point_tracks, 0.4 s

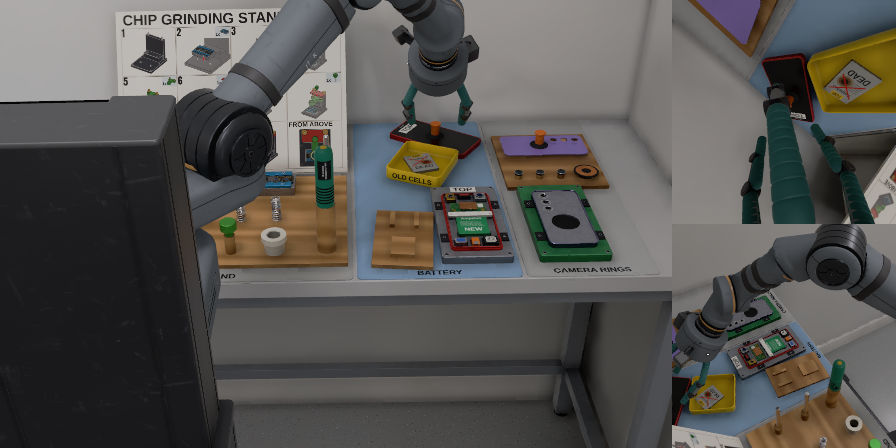R 191 -221 1546, 11 31 95, -7 95 -30, 92. Base. Camera 1568, -2 -83 -55
0: (436.8, 75.3, 1.433)
1: (437.0, 78.9, 1.563)
2: (435.2, 133.0, 1.529)
base: (0.000, 0.000, 0.000)

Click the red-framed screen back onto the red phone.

0: (437.5, 80.0, 1.445)
1: (435.9, 81.4, 1.575)
2: (434.9, 135.8, 1.544)
